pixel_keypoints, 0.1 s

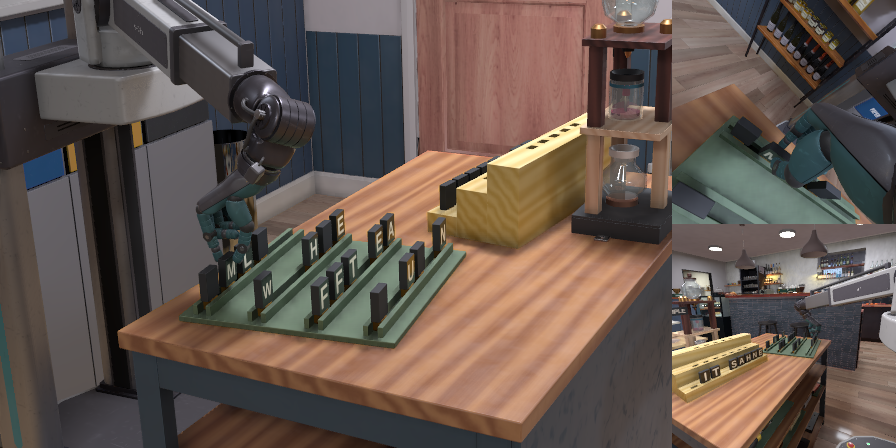R -163 46 1685, 9 95 30, -93 -2 36, 3, tips 15 31 122, 16 62 122, 6 36 87, -8 31 78, -18 32 70. Camera 664, -5 -94 -33

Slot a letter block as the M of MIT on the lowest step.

R381434501397548501387547500t500504500i500501500m500500500l500500500
